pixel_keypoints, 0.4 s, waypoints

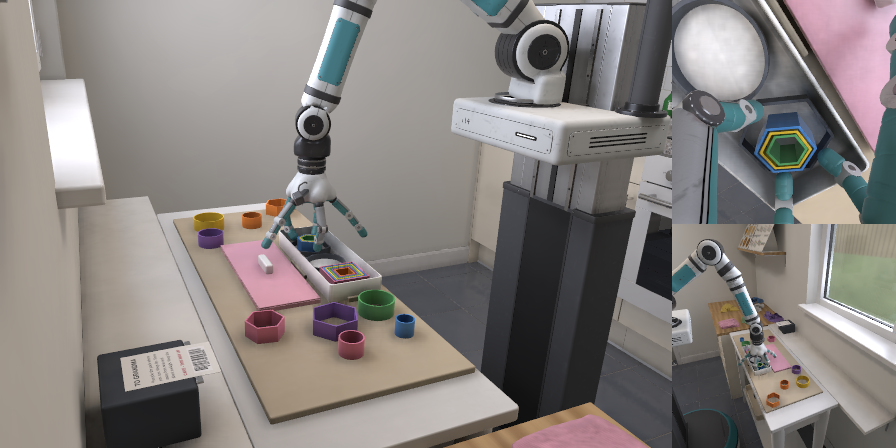R -56 31 1248, -3 94 33, -40 -31 86, 67, tips 0 -42 147, 110 -36 131, 24 33 146, -24 33 146, -110 -36 131. Base. Camera 496, 2 -94 -34

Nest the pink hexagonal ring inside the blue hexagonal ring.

R475432497481523494465502499t500499500i502499498m501501500r499502500l498499498 B500500500
